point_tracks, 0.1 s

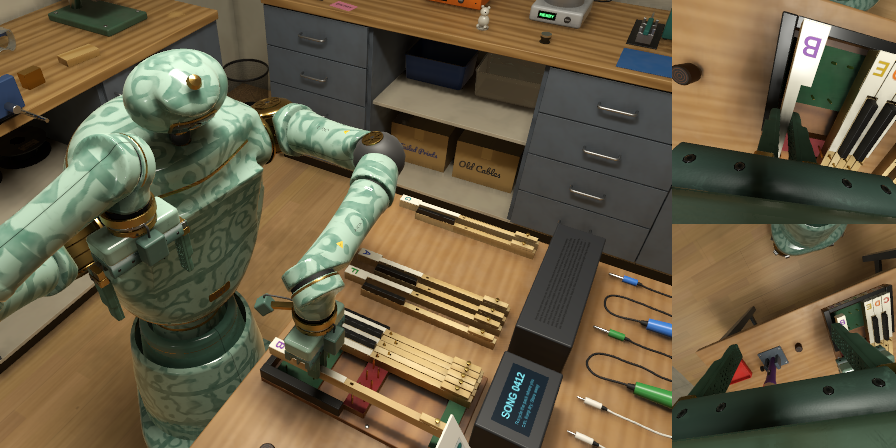R -262 88 813, 0 75 66, 64 -51 57, 110. L -32 242 966, 1 76 65, 50 -57 65, 11. Base. Camera 1707, -1 -75 -66
0: (131.4, 221.2, 0.733)
1: (112.2, 311.6, 0.775)
2: (187.8, 259.5, 0.850)
10: (314.1, 320.0, 0.887)
11: (320.9, 358.9, 0.976)
12: (311.4, 372.4, 0.955)
base: (0.000, 0.000, 0.000)

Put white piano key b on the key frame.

0: (131.4, 221.0, 0.733)
1: (112.2, 311.5, 0.776)
2: (187.8, 259.4, 0.850)
10: (314.5, 322.4, 0.889)
11: (319.8, 363.4, 0.974)
12: (313.6, 372.2, 0.961)
